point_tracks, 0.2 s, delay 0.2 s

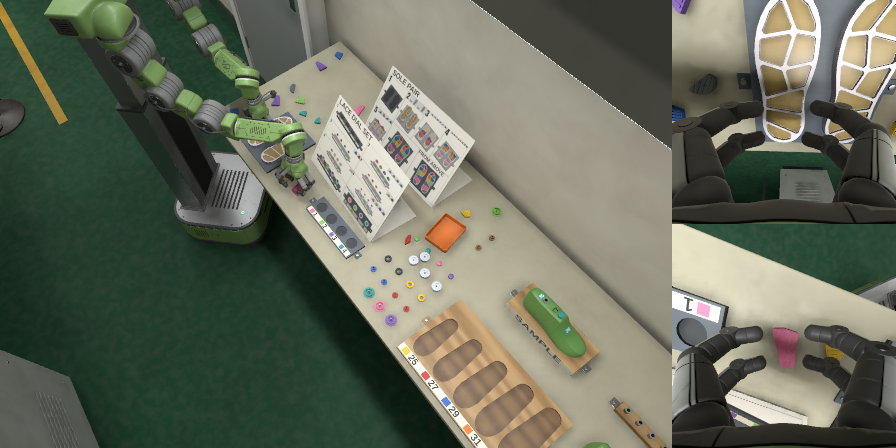R -147 -133 1864, -3 61 79, -83 -45 32, 40, tips 18 -28 131, 18 28 131, -18 28 131, -18 -28 131. L -282 -373 1968, 8 47 88, 58 69 -43, 46, tips 18 34 137, 18 -28 130, -18 -28 130, -18 28 130. Base. Camera 1593, -8 -47 -88
0: (293.2, 163.1, 1.769)
1: (301.1, 190.1, 1.854)
2: (287.8, 183.0, 1.874)
3: (0.018, -0.028, 0.131)
4: (0.018, 0.028, 0.131)
5: (-0.018, 0.028, 0.131)
6: (-0.018, -0.028, 0.131)
10: (254.6, 104.6, 1.862)
11: (265.9, 130.9, 1.954)
12: (257.0, 120.5, 1.982)
13: (0.018, 0.034, 0.137)
14: (0.018, -0.028, 0.130)
15: (-0.018, -0.028, 0.130)
16: (-0.018, 0.028, 0.130)
base: (0.000, 0.000, 0.000)

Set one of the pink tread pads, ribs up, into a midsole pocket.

0: (293.4, 164.0, 1.774)
1: (301.2, 190.7, 1.859)
2: (288.0, 183.8, 1.878)
3: (0.018, -0.027, 0.131)
10: (254.8, 104.6, 1.862)
11: (265.5, 130.3, 1.955)
12: (257.6, 121.1, 1.980)
13: (0.018, 0.028, 0.130)
14: (0.018, -0.023, 0.129)
15: (-0.018, -0.023, 0.129)
16: (-0.018, 0.023, 0.129)
